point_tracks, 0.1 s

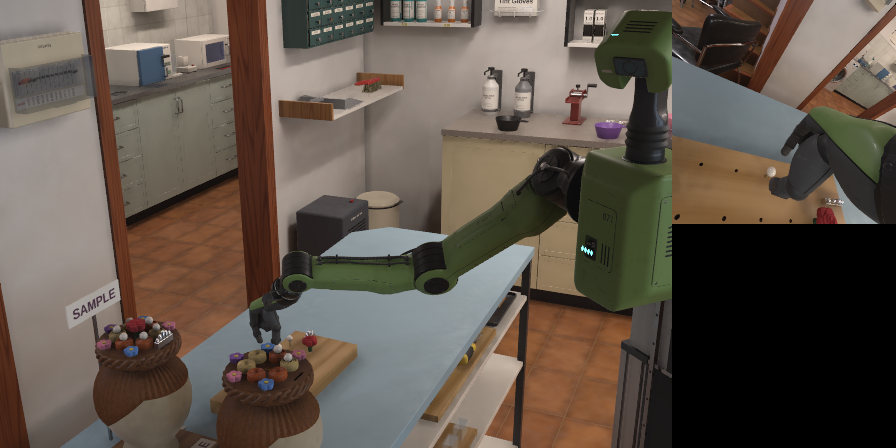R -156 264 1802, 3 94 33, -68 -22 70, 21, tips 15 22 124, 15 72 126, 7 43 74, -10 40 66. Base. Camera 1734, -3 -94 -33
0: (262.4, 291.5, 1.762)
1: (271.3, 343.4, 1.788)
2: (260.1, 337.4, 1.816)
3: (0.015, 0.022, 0.124)
4: (0.015, 0.072, 0.126)
5: (0.007, 0.043, 0.074)
6: (-0.010, 0.040, 0.066)
base: (0.000, 0.000, 0.000)

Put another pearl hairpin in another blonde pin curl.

0: (262.6, 292.5, 1.764)
1: (271.3, 344.3, 1.790)
2: (260.4, 338.5, 1.818)
3: (0.015, 0.024, 0.125)
4: (0.015, 0.069, 0.126)
